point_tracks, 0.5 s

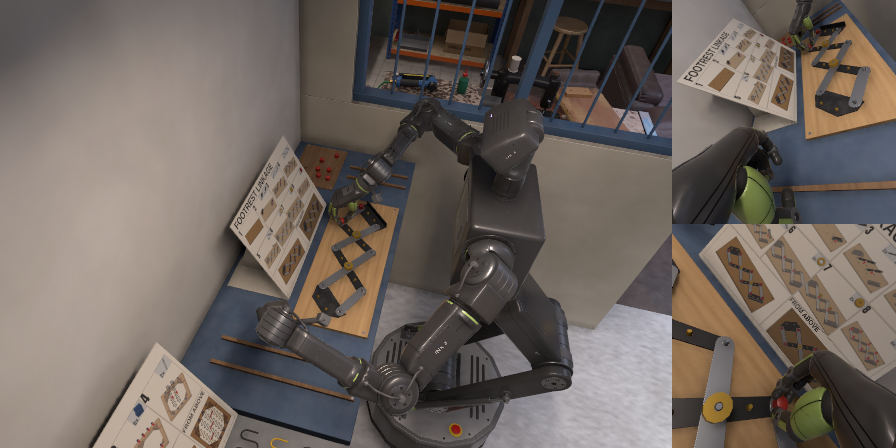R 22 -14 1578, -4 70 71, -99 4 -10, 7, tips 14 35 124, 24 55 125, 5 59 125, -10 43 56, -22 42 51. L -132 268 1173, -4 70 71, 17 71 -69, 18, tips 17 -24 106, 17 -70 108, 6 -43 74, -10 -40 66, -21 -39 60. Base. Camera 1950, 4 -70 -71
0: (343.5, 191.7, 1.493)
1: (345.5, 218.6, 1.580)
2: (337.4, 218.9, 1.577)
3: (0.014, 0.035, 0.124)
4: (0.024, 0.055, 0.125)
5: (0.005, 0.059, 0.125)
6: (-0.010, 0.043, 0.056)
7: (-0.022, 0.042, 0.051)
10: (279.4, 303.4, 1.088)
11: (282.4, 338.2, 1.160)
12: (280.9, 325.0, 1.186)
13: (0.017, -0.024, 0.106)
14: (0.017, -0.070, 0.108)
15: (0.006, -0.043, 0.074)
16: (-0.010, -0.040, 0.066)
17: (-0.021, -0.039, 0.060)
base: (0.000, 0.000, 0.000)

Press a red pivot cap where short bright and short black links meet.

0: (343.7, 190.2, 1.489)
1: (344.7, 217.1, 1.576)
2: (338.8, 217.4, 1.574)
3: (0.016, 0.057, 0.116)
4: (0.022, 0.046, 0.121)
5: (0.005, 0.047, 0.120)
7: (-0.021, 0.042, 0.051)
10: (279.3, 303.4, 1.088)
11: (282.3, 338.2, 1.160)
12: (280.9, 325.0, 1.186)
13: (0.016, -0.023, 0.106)
14: (0.017, -0.071, 0.108)
16: (-0.010, -0.040, 0.065)
